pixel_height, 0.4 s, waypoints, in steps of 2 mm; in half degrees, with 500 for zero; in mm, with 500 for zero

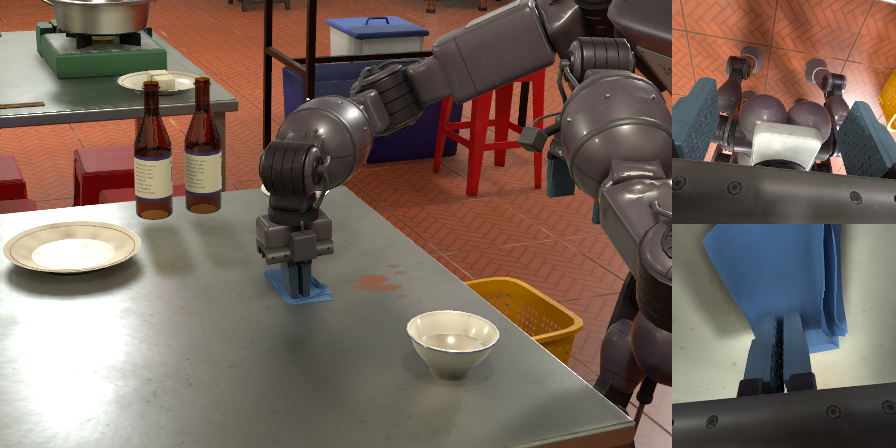R -35 636 1429, 6 100 3, 94 -6 35, 5. L 333 471 1353, 0 100 0, -38 0 93, 94. Camera 1273, 1 36 93, 100 -3 0

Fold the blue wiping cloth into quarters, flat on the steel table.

R303287315498500506524 L582199401500500500500
